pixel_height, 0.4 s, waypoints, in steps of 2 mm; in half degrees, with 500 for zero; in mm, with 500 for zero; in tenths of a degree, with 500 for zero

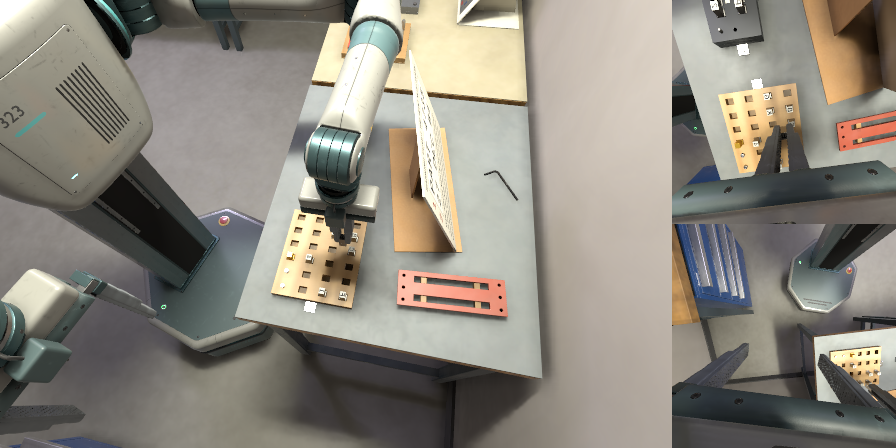R -320 466 48, 0 100 0, 44 0 90, 128. L -20 650 302, 1 100 -1, 98 -1 -20, 11. Base. Camera 1540, -5 89 45, 100 5 0

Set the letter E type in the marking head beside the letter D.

R108357537500500500500 L335162445501500501496 B500500500
